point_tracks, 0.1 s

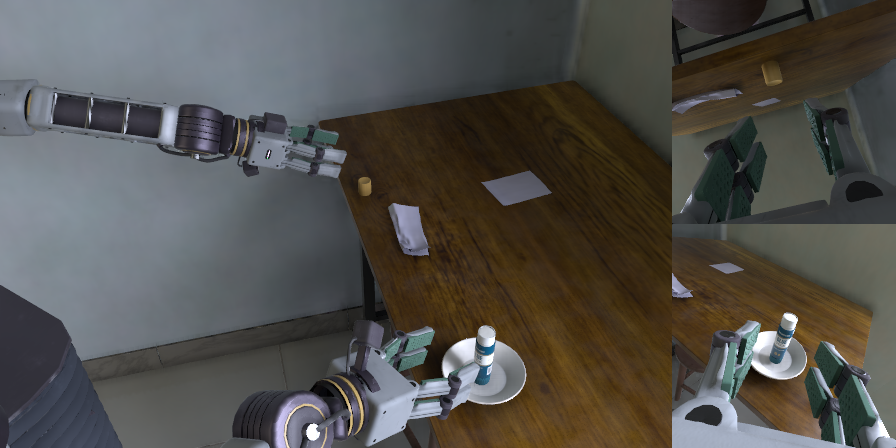R 122 168 755, 75 -11 66, 62 47 -63, 60. L -12 -125 1133, 93 13 36, -22 -60 77, 52. Camera 719, -6 -77 -63
0: (365.4, 394.5, 0.676)
1: (414.2, 345.2, 0.779)
2: (463.1, 386.2, 0.730)
10: (262.8, 140.8, 1.090)
11: (324.0, 142.1, 1.161)
12: (332.4, 163.2, 1.105)

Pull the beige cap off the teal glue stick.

done
